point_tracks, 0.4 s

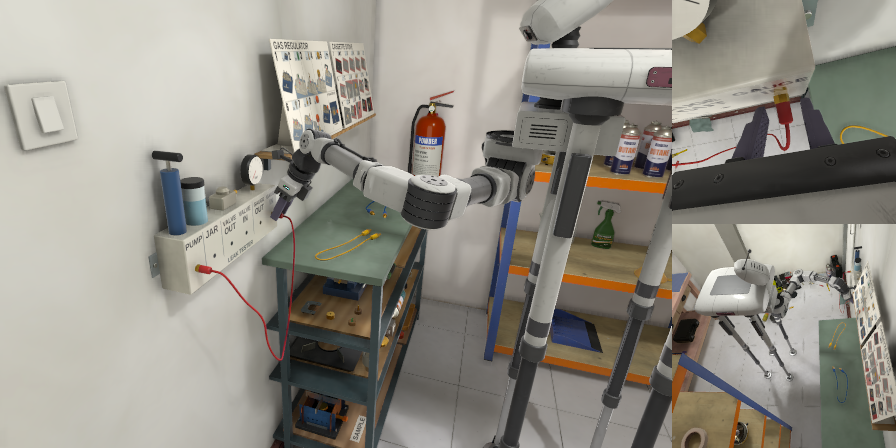R -154 -31 1167, -46 74 48, 34 -35 87, 38. Base. Camera 1392, 1 -93 -38
0: (297.1, 176.3, 1.109)
1: (273.5, 215.0, 1.142)
2: (283.1, 208.0, 1.192)
base: (0.000, 0.000, 0.000)

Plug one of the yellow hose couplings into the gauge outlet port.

0: (309.9, 163.0, 1.094)
1: (285.8, 201.2, 1.136)
2: (298.4, 195.2, 1.184)
